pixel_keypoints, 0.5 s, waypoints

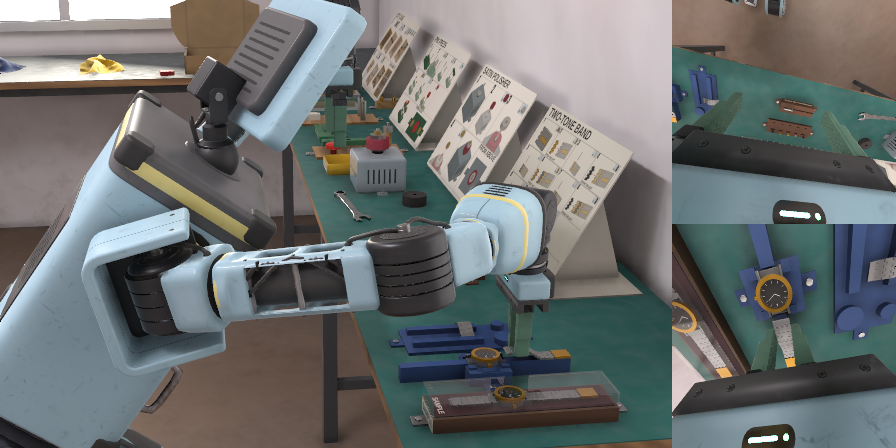R 272 179 1512, 0 95 32, -13 -32 94, 21. L -1 -162 1786, 0 95 31, -13 -31 94, 110. Base. Camera 693, 0 -95 -31

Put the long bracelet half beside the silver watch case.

R681575502678690508674682495 L498261500
